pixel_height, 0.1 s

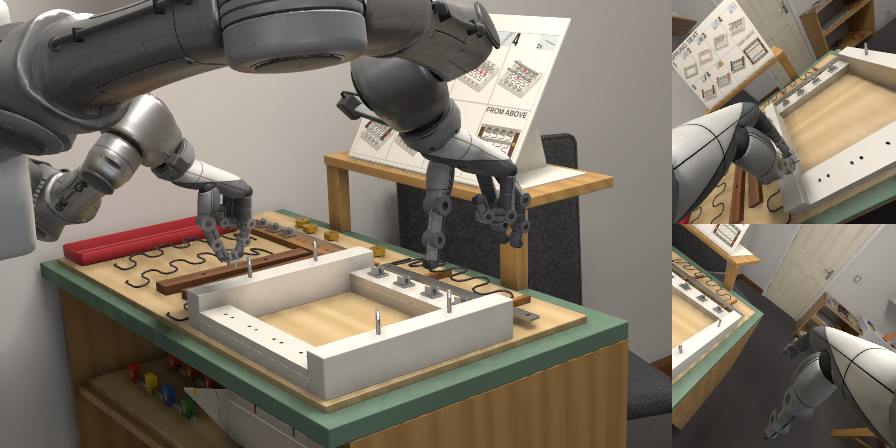R 130 357 1187, 0 100 0, 81 0 58, 104, tips 9 -10 133, 26 112 135, 7 113 135, -11 43 72. L -176 457 1554, 3 100 3, -80 4 -59, 2, tips 17 -38 134, 17 -64 135, 7 -49 68, -11 -47 61. Base. Camera 592, -1 26 96, 100 5 0

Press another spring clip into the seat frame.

R468244235t500500500r500500501 L225274105500500501498t501490497i502509498m500500500r500501500 B500500500
